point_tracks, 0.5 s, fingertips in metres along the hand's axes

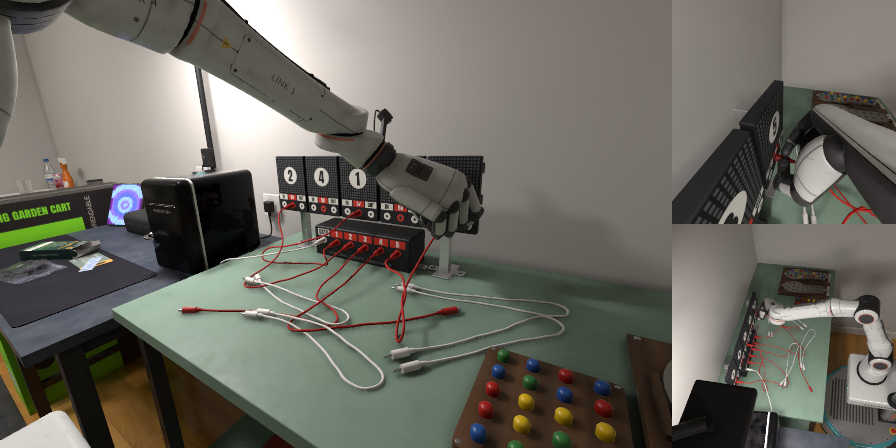R 222 8 641, 39 67 64, 78 13 -61, 0, tips 24 54 154, 26 79 157, 9 64 89, -14 61 80, -31 59 72. Base. Camera 1097, -6 -96 -28
0: (435.5, 181.9, 0.565)
1: (442.0, 226.5, 0.647)
2: (452.0, 227.9, 0.635)
3 thumb: (0.024, 0.054, 0.154)
4 index: (0.026, 0.079, 0.157)
5 middle: (0.009, 0.064, 0.089)
6 ring: (-0.014, 0.061, 0.080)
7 little: (-0.031, 0.059, 0.072)
base: (0.000, 0.000, 0.000)

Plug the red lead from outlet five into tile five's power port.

0: (436.2, 181.6, 0.566)
1: (442.2, 226.1, 0.649)
2: (453.1, 227.6, 0.636)
3 thumb: (0.024, 0.050, 0.155)
4 index: (0.025, 0.083, 0.157)
6 ring: (-0.015, 0.061, 0.080)
7 little: (-0.030, 0.059, 0.072)
